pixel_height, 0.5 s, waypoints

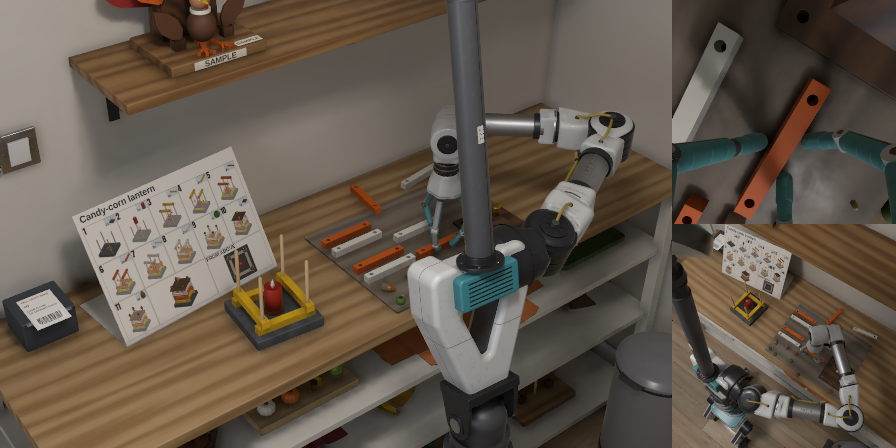R 249 1455 2025, 1 100 0, 60 0 -80, 34, tips 0 -24 199, 21 12 199, -20 12 199. Base. Camera 1482, 0 57 82, 100 0 0

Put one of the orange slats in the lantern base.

R441242025500500500492t500501500i499499500m501499500 B500500500
